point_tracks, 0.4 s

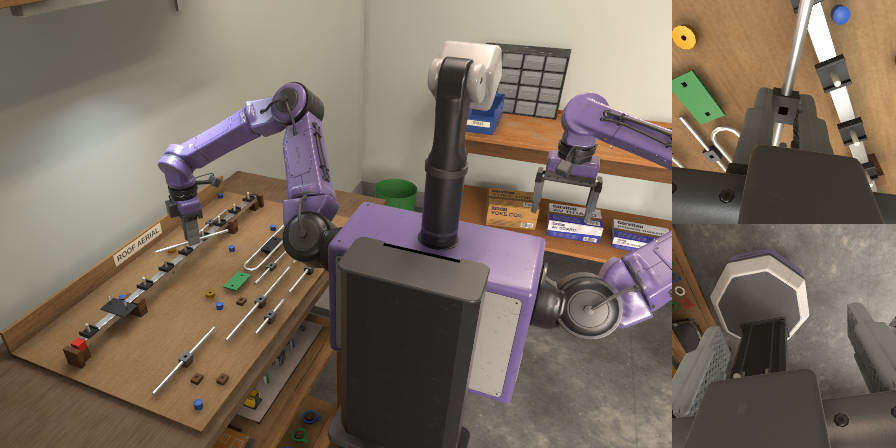R 479 -30 1117, 1 85 52, 92 20 -35, 94. L -371 34 1354, 1 85 52, -53 -44 73, 19. Base. Camera 859, -1 -85 -52
0: (573.1, 157.2, 1.054)
1: (532.1, 203.9, 1.136)
2: (589.2, 214.3, 1.097)
10: (183.5, 195.2, 1.291)
11: (188.5, 232.7, 1.368)
12: (193.5, 239.6, 1.340)
base: (0.000, 0.000, 0.000)

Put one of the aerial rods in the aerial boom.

0: (573.1, 157.2, 1.054)
1: (532.2, 203.9, 1.136)
2: (589.3, 214.3, 1.097)
10: (180.0, 192.7, 1.301)
11: (187.7, 231.5, 1.372)
12: (187.5, 235.6, 1.356)
